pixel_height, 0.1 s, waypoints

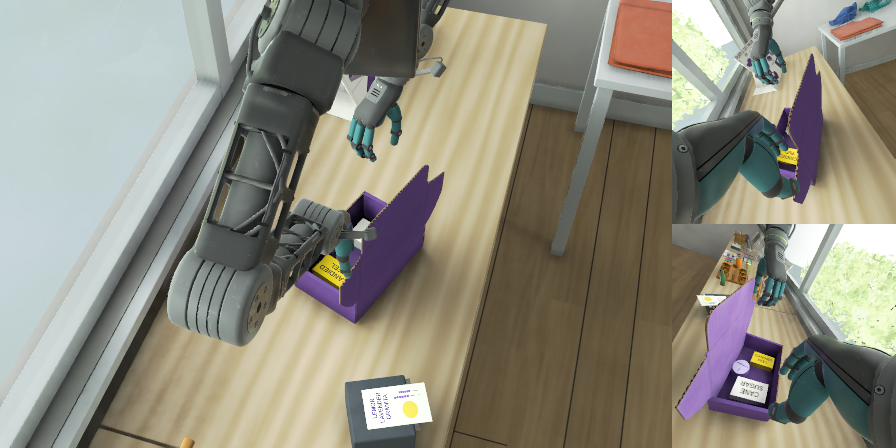R 62 1229 1166, 11 99 -13, -76 0 -65, 46, tips 15 16 124, 21 77 125, 4 77 125, -13 78 122. L -11 1225 893, 17 98 -10, 1 -10 -99, 45, tips 15 -17 125, 21 -77 126, 4 -77 125, -12 -78 122. Base. Camera 1455, -2 78 62, 100 2 0

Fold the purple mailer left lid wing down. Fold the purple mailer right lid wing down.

R394153225502514496501t500500500i500500500m500499500r501500500 L347257227497501499501t500500500i500501500m500500500r500500500
